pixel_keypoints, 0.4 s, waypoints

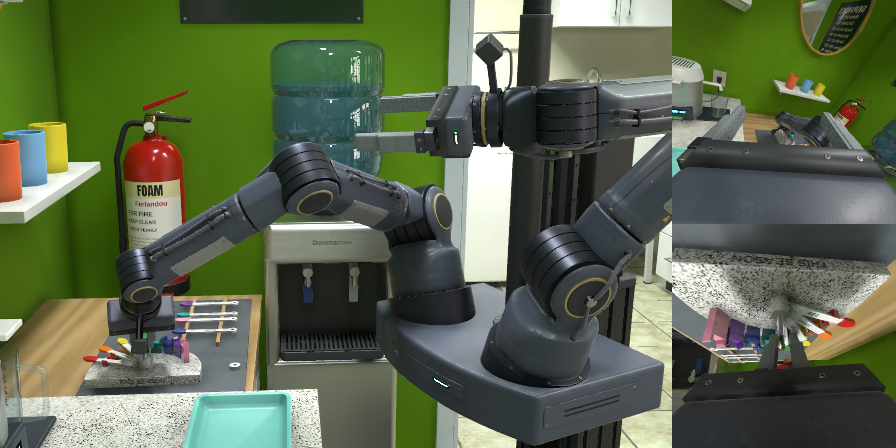R -356 217 1400, -17 60 78, -96 6 -26, 16. L 53 -127 949, -94 -1 33, 29 -50 82, 110. Base. Camera 600, 0 -97 -24

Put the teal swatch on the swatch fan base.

R306608498319657499295661498 L637342500554319500528379500 B500500500
